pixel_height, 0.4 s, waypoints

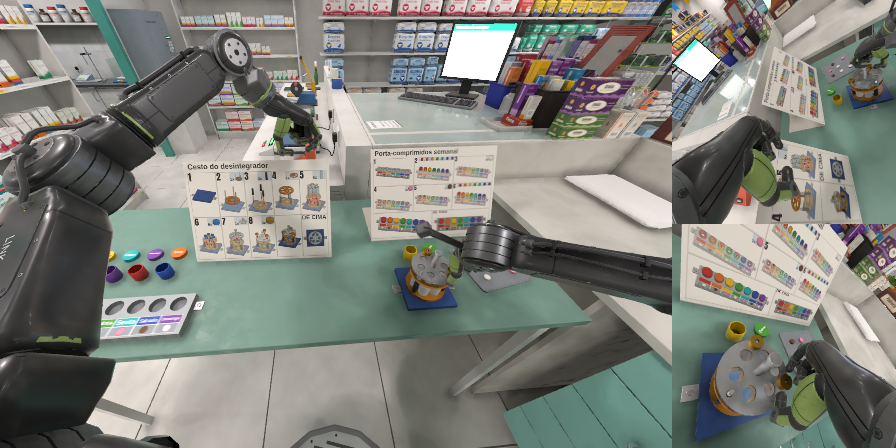R 286 457 341, 0 100 0, 55 0 83, 18, tips 16 24 106, 17 70 108, 7 43 70, -10 40 61, -22 40 55. L -88 230 522, 0 100 0, -87 0 -49, 16, tips 17 -25 107, 17 -69 108, 7 -44 74, -10 -41 66, -21 -39 60. Base. Camera 551, 0 65 76, 100 0 0

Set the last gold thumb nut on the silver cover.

R461252169500500500499t500500500i500500500m500501504r500500504l501499504 L299154321500500500501t499500500i500501500m500500499r500500500l500500500 B500500500
